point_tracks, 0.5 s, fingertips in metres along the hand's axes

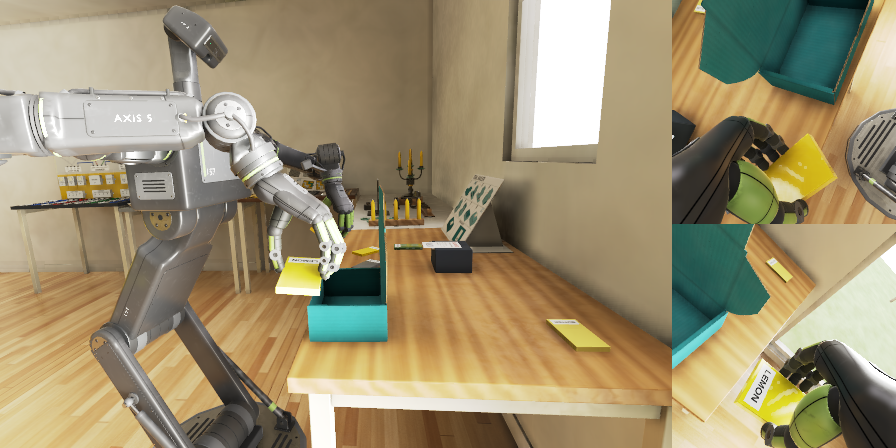R -51 61 516, -6 98 18, 100 6 3, 53, tips 16 15 124, 21 84 126, 4 83 126, -13 82 122, -27 78 109. L -24 18 1035, -34 86 38, -70 -50 51, 53, tips 16 -14 125, 21 -82 125, 4 -82 125, -12 -78 121, -27 -78 109. Base. Camera 360, -4 -98 -18
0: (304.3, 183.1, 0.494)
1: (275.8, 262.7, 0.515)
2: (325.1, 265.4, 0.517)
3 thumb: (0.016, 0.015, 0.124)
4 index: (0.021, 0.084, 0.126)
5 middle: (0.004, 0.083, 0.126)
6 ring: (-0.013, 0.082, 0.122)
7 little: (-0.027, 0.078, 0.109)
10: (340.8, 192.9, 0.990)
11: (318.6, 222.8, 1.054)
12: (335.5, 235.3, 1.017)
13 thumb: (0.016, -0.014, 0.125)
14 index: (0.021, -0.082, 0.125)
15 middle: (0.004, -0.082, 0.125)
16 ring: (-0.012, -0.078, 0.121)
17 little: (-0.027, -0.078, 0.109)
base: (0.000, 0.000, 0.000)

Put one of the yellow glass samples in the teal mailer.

0: (323.7, 196.7, 0.607)
1: (306.1, 262.3, 0.629)
2: (338.3, 263.3, 0.628)
3 thumb: (0.016, 0.031, 0.122)
4 index: (0.021, 0.075, 0.125)
5 middle: (0.004, 0.075, 0.124)
6 ring: (-0.013, 0.080, 0.122)
7 little: (-0.028, 0.078, 0.109)
10: (340.6, 192.7, 0.990)
11: (320.1, 223.8, 1.050)
12: (333.6, 233.8, 1.021)
13 thumb: (0.016, -0.031, 0.122)
14 index: (0.021, -0.072, 0.124)
15 middle: (0.003, -0.076, 0.123)
16 ring: (-0.012, -0.077, 0.121)
17 little: (-0.028, -0.078, 0.109)
